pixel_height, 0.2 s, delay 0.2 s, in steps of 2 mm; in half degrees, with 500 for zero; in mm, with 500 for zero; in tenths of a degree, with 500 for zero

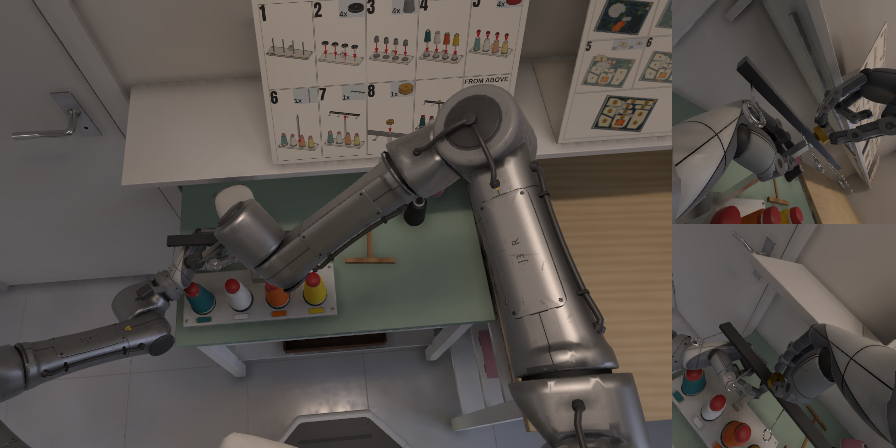R -185 867 379, -1 100 -1, -39 1 92, 13, tips 16 35 134, 25 65 136, 7 63 134, -11 43 71. L -192 948 379, 100 0 8, 8 1 -100, 6, tips 16 -37 134, 26 -59 135, 8 -59 134, -11 -47 60. Base. Camera 1884, 0 91 41, 100 0 0

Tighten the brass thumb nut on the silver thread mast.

R238231505501611499501t500501501i500500500m500506504r500500499 L241245468500500500494t493475490i498510496m498514492r500500500 B500500500
